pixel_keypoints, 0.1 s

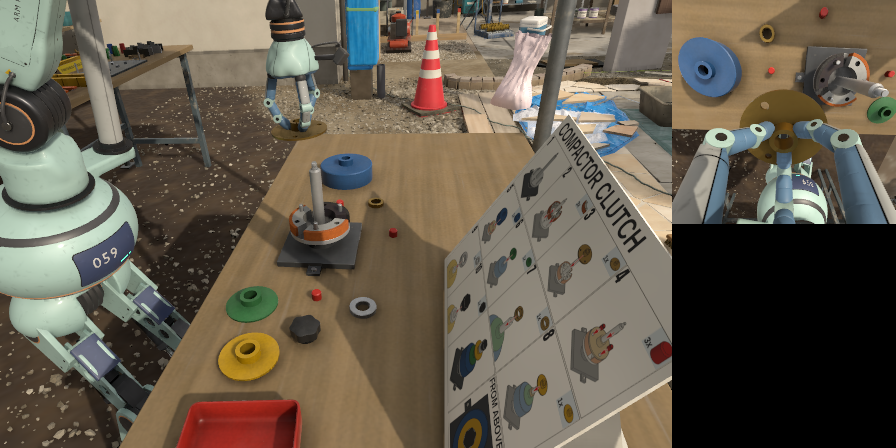R -71 -195 854, 7 85 52, -59 45 -67, 26, tips 0 -21 146, 17 10 145, -19 11 146. Base. Camera 480, -6 -85 -52

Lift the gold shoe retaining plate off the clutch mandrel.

R454275554465362545456370558t500512494i486492493m514490493
